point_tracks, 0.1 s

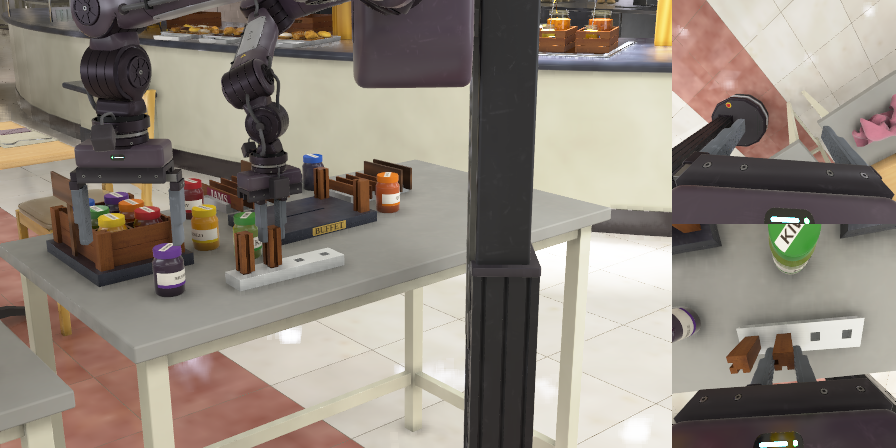R -120 18 1656, 2 96 29, 83 -17 54, 25. L -261 14 1141, 2 96 30, -99 -1 10, 110. Base. Camera 586, -2 -96 -29
0: (268.1, 169.5, 1.622)
1: (259.9, 234.8, 1.644)
2: (281.0, 230.4, 1.668)
10: (122.2, 141.8, 1.105)
11: (81.7, 233.7, 1.147)
12: (180.6, 234.6, 1.134)
base: (0.000, 0.000, 0.000)

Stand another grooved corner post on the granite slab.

0: (267.9, 168.1, 1.621)
1: (262.0, 233.0, 1.646)
2: (278.4, 229.7, 1.665)
10: (122.1, 141.8, 1.105)
11: (81.6, 233.6, 1.147)
12: (180.5, 234.6, 1.134)
